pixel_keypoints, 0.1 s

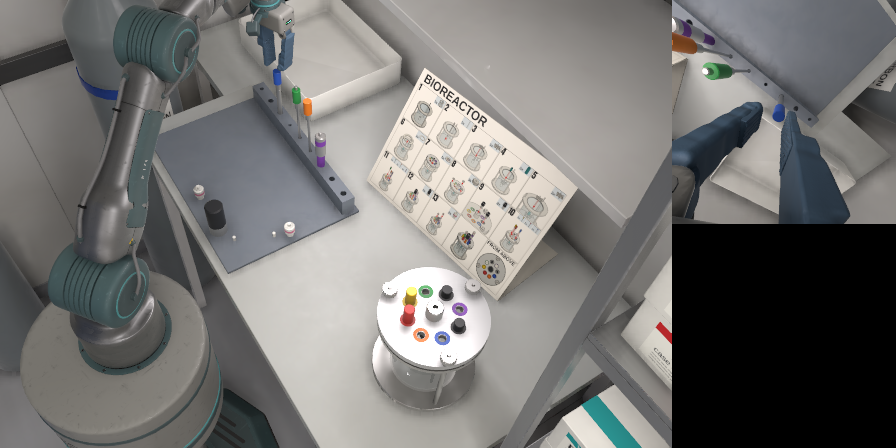R -146 -374 1540, 1 61 79, -80 -47 37, 28. Base. Camera 1223, 0 -60 -80

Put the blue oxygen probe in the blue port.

R430184505442258506426246506 B500500500
